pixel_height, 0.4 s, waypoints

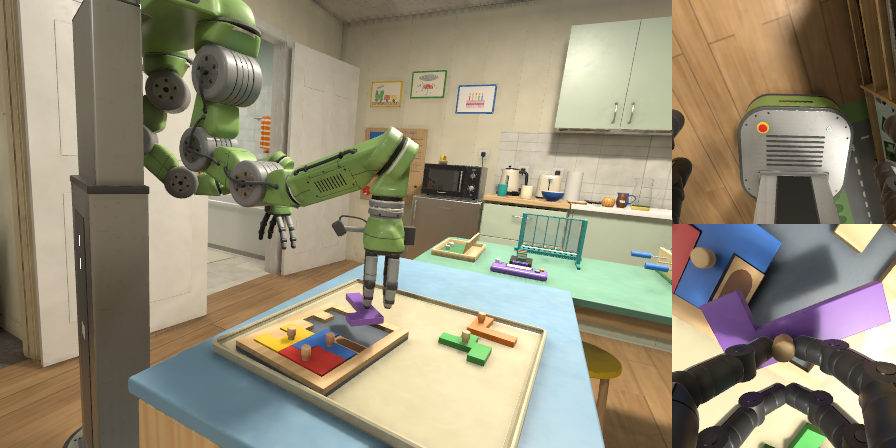R 92 237 628, 0 100 -1, 6 1 100, 9, tips 18 -13 146, 18 13 146, -18 6 146, -18 -5 147. L -182 283 1237, 0 100 0, 66 0 -76, 126, tips 18 74 147, 18 -74 147, -18 -74 147, -18 74 147. Base. Camera 331, 1 17 99, 100 -7 0

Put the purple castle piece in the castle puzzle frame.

R367289087500436501491t500511496i500484493m500483491r500517491 L276239047500500500500 B500500500
